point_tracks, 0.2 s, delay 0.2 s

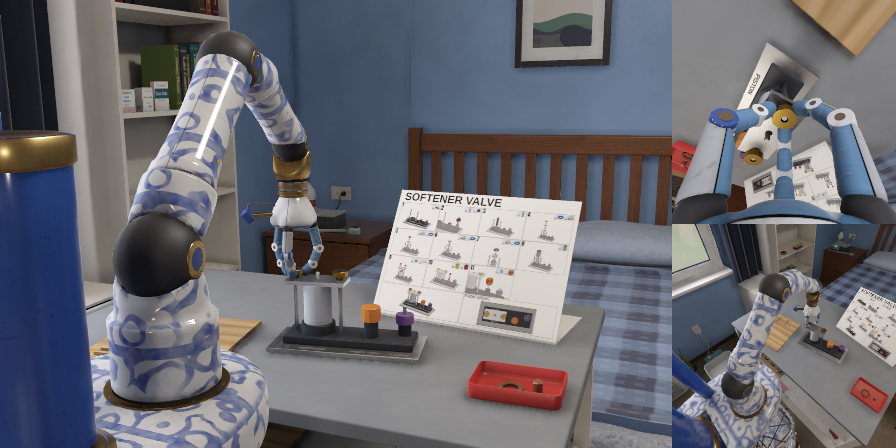R -81 91 1433, 2 98 19, 23 -19 95, 23, tips 0 -19 146, 18 9 146, -16 10 146. Base. Camera 510, -2 -98 -19
0: (292.3, 209.1, 1.411)
1: (291.2, 271.2, 1.413)
2: (297.3, 265.9, 1.454)
3: (0.000, -0.019, 0.146)
4: (0.018, 0.009, 0.146)
5: (-0.016, 0.010, 0.146)
base: (0.000, 0.000, 0.000)

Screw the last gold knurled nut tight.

0: (291.4, 208.7, 1.411)
1: (286.8, 269.1, 1.428)
2: (300.0, 267.4, 1.439)
3: (0.000, 0.003, 0.134)
4: (-0.012, -0.006, 0.127)
5: (0.010, -0.007, 0.127)
